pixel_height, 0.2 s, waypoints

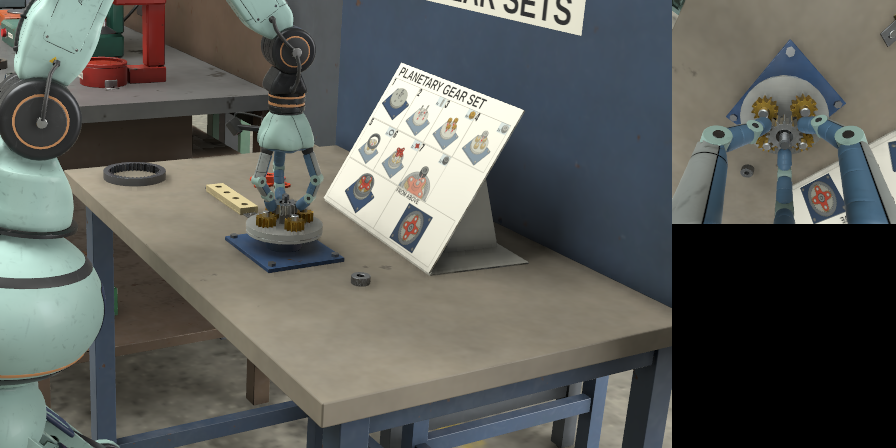R -60 529 1703, 1 100 0, 73 0 68, 37, tips 0 -25 147, 22 13 146, -25 15 146. Base. Camera 619, 2 32 95, 100 -5 0

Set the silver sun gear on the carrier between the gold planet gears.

R283202084500500500486t499508497i489495496m511493496 B500500500
